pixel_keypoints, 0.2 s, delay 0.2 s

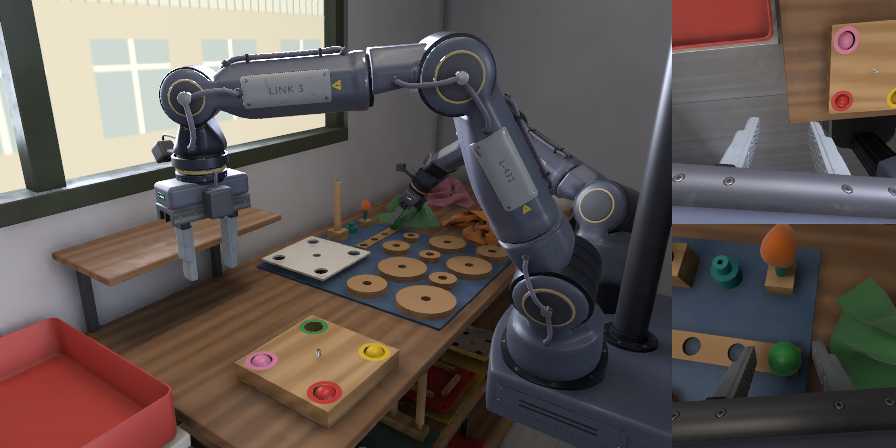R 193 -22 1664, -51 70 50, 41 -31 86, 57. L -170 54 691, 1 94 33, 73 -24 64, 50. Base. Camera 591, 0 -94 -34

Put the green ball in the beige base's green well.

R579457503554502503561490503 L366430500 B500500500
